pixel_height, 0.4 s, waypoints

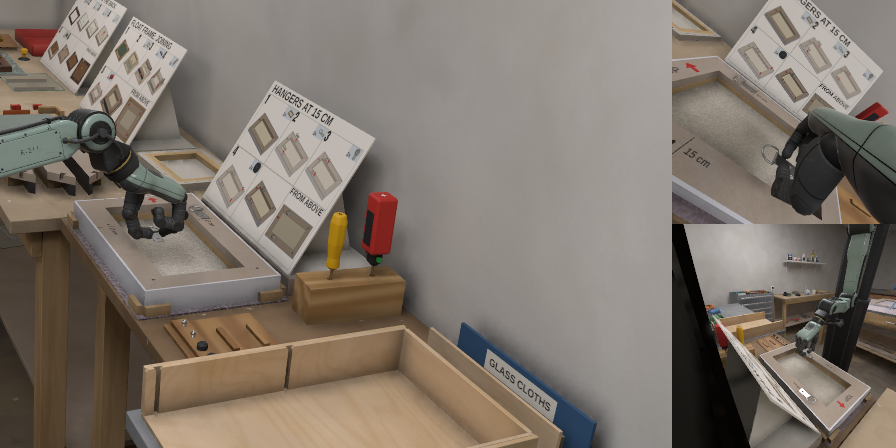R -247 719 1691, 7 100 3, 87 -7 49, 3, tips 22 39 128, 24 70 131, 8 52 83, -14 49 73. Camera 783, 4 36 93, 99 -12 0

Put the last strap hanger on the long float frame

R126220061500499501497t500502499i500498499m500500500r500500501
